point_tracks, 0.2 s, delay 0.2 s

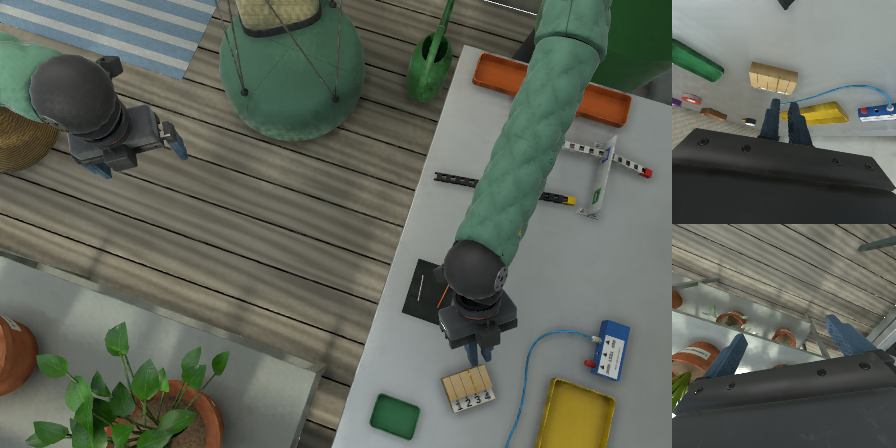R -299 -98 780, 1 24 97, 97 -25 5, 110. L 242 221 848, 20 76 62, 95 -31 6, 13. Camera 965, -1 -25 -97
0: (107.6, 126.7, 0.663)
1: (101.0, 170.3, 0.776)
2: (183.6, 149.8, 0.783)
10: (476.1, 307.6, 0.774)
11: (487.4, 351.1, 0.849)
12: (469.2, 357.4, 0.847)

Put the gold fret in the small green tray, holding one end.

0: (107.5, 126.2, 0.663)
1: (100.9, 170.0, 0.776)
2: (183.5, 149.5, 0.783)
10: (472.6, 323.2, 0.785)
11: (485.1, 366.7, 0.857)
12: (467.0, 373.1, 0.855)
